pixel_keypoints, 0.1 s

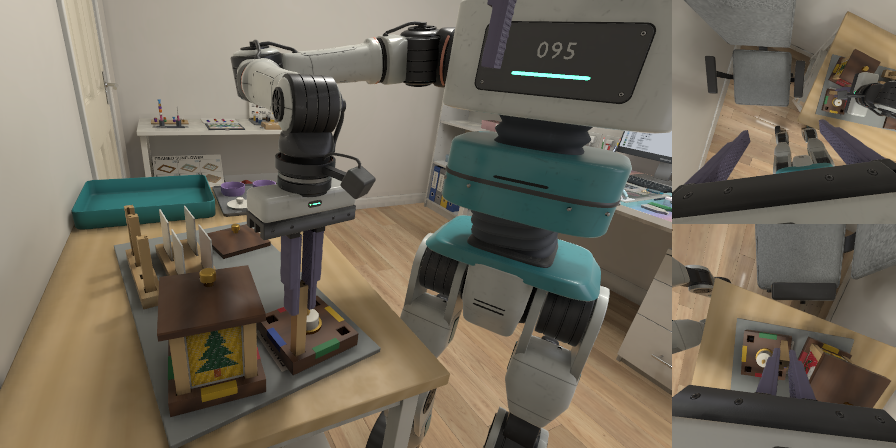R -50 105 508, -7 91 41, -81 19 -56, 15. L 187 -121 269, -7 91 40, -82 -28 50, 128. Base. Camera 428, 7 -91 -40

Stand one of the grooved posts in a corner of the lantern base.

R466500504469614496456621512 L825068500 B500500500
